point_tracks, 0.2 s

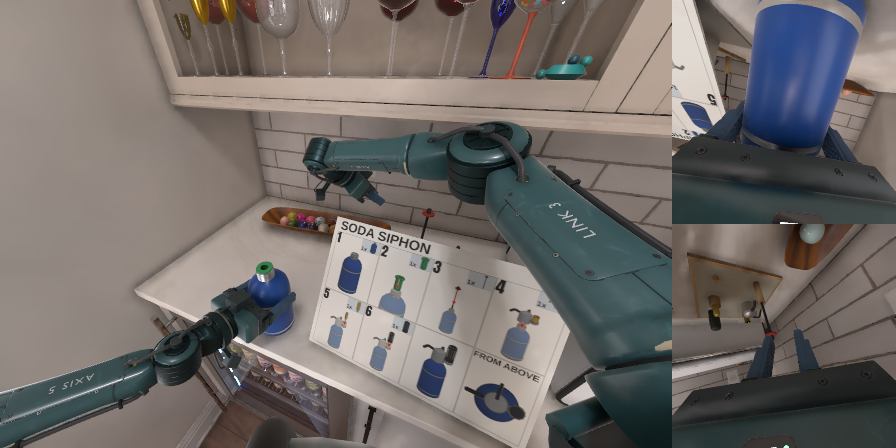R 110 -74 610, 69 34 64, -34 -63 70, 28. L -145 153 527, 52 -29 81, -85 -30 43, 90. Base. Camera 528, 0 -83 -56
0: (346.3, 174.9, 0.534)
1: (379.6, 200.8, 0.593)
2: (371.4, 191.2, 0.627)
10: (227.4, 320.7, 0.430)
11: (257.0, 278.4, 0.551)
12: (291.4, 298.5, 0.503)
base: (0.000, 0.000, 0.000)

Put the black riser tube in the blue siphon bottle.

0: (362.0, 183.5, 0.553)
1: (398.5, 203.9, 0.600)
2: (389.8, 195.0, 0.636)
10: (227.3, 320.6, 0.430)
11: (259.2, 279.6, 0.547)
12: (288.7, 296.9, 0.506)
